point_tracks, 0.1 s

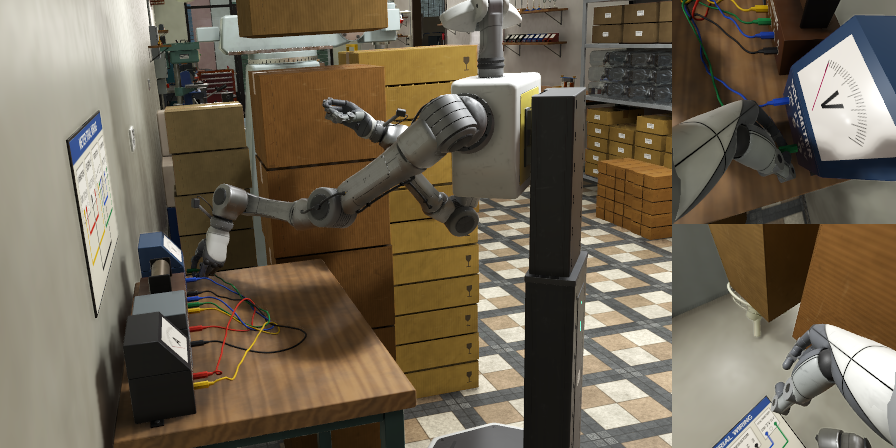R -22 -315 1878, -76 0 -65, -52 -60 60, 12, tips 16 31 122, 18 71 124, 7 47 80, -11 43 71. L -403 135 1934, -60 62 50, -27 -75 61, 0, tips 18 -41 122, 19 -63 124, 7 -47 75, -11 -43 67. Base. Camera 656, -6 -96 -27
0: (359.1, 113.0, 1.956)
1: (330.1, 111.4, 1.868)
2: (324.2, 105.6, 1.887)
3: (0.016, 0.031, 0.122)
4: (0.018, 0.071, 0.124)
5: (0.007, 0.047, 0.080)
6: (-0.011, 0.043, 0.071)
10: (214.4, 245.0, 1.874)
11: (192.3, 268.0, 1.940)
12: (193.3, 273.6, 1.928)
13: (0.018, -0.041, 0.122)
14: (0.019, -0.063, 0.124)
15: (0.007, -0.047, 0.075)
16: (-0.011, -0.043, 0.067)
base: (0.000, 0.000, 0.000)

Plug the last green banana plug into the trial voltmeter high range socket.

0: (359.0, 113.0, 1.957)
1: (330.0, 111.4, 1.869)
2: (324.0, 105.6, 1.888)
3: (0.017, 0.031, 0.122)
4: (0.018, 0.070, 0.124)
6: (-0.011, 0.043, 0.072)
10: (212.2, 245.3, 1.873)
11: (190.1, 268.2, 1.939)
12: (191.0, 273.8, 1.927)
13: (0.021, -0.063, 0.112)
14: (0.024, -0.041, 0.111)
15: (0.007, -0.047, 0.073)
16: (-0.011, -0.043, 0.064)
